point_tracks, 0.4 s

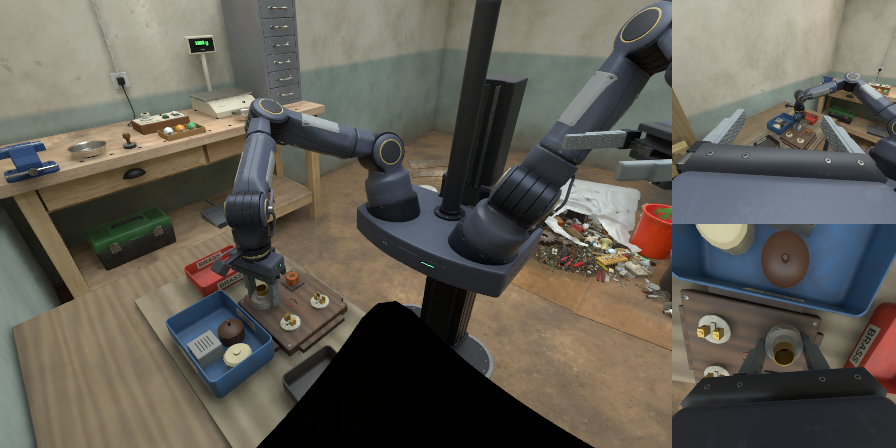R -163 162 757, 2 84 54, -88 -24 40, 50. L 327 -86 419, -99 2 13, 10 -48 87, 110. Base. Camera 591, -2 -84 -54
0: (254.6, 252.8, 0.692)
1: (275.1, 300.2, 0.743)
2: (250.2, 290.2, 0.771)
10: (706.9, 148.6, 0.403)
11: (570.9, 140.1, 0.476)
12: (632.2, 171.5, 0.362)
base: (0.000, 0.000, 0.000)

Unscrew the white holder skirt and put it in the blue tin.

0: (254.9, 252.8, 0.692)
1: (275.6, 291.0, 0.767)
2: (249.2, 299.6, 0.746)
10: (706.6, 148.5, 0.403)
11: (570.7, 140.1, 0.476)
12: (632.0, 171.3, 0.362)
